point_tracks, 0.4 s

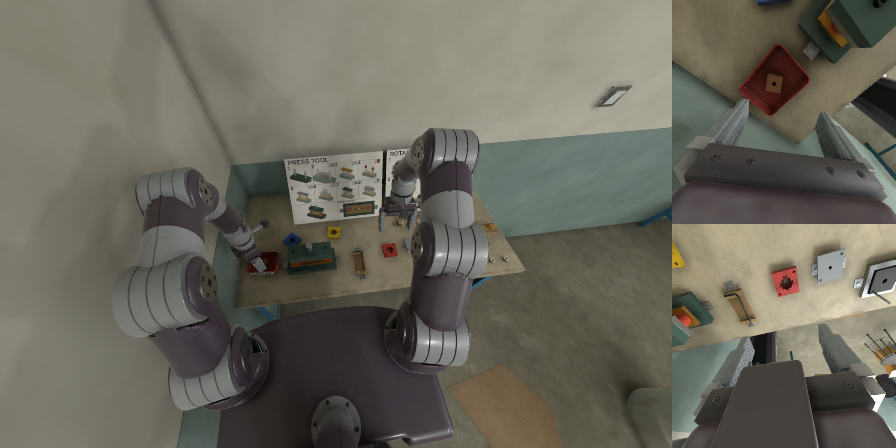R 216 10 816, 4 74 67, 100 -8 4, 94. L -299 126 831, -1 55 83, 60 67 -44, 94. Camera 881, 0 -57 -82
0: (399.2, 198.9, 0.736)
1: (378.7, 227.1, 0.814)
2: (409.6, 224.5, 0.818)
10: (243.5, 241.2, 0.731)
11: (261.4, 268.4, 0.807)
12: (247.7, 245.9, 0.856)

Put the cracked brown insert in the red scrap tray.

0: (399.3, 199.0, 0.735)
1: (378.7, 227.1, 0.814)
2: (409.6, 224.5, 0.818)
10: (237.8, 245.8, 0.675)
11: (257.5, 274.9, 0.749)
12: (243.2, 250.5, 0.799)
